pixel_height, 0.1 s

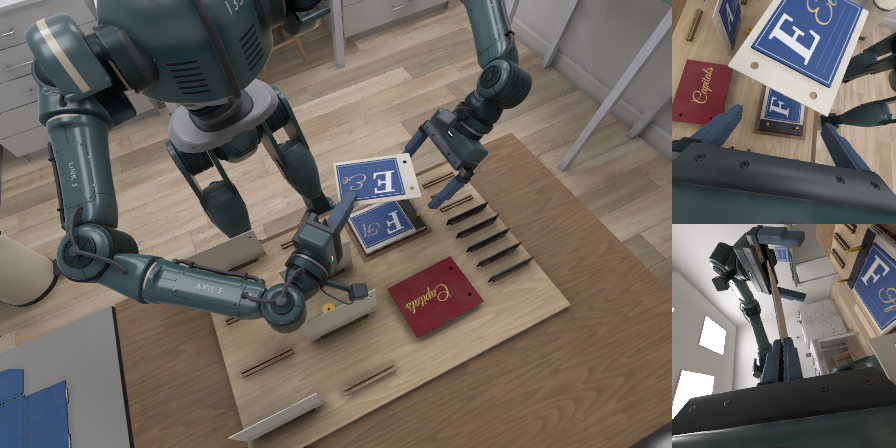R -18 512 338, 47 1 88, 0 100 -1, 3. L 115 561 414, -55 80 -25, -37 3 93, 110. Base. Camera 700, -7 86 50, 100 8 0

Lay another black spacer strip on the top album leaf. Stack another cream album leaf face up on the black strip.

R348200188500500500497 L422168181510513467500 B500500500
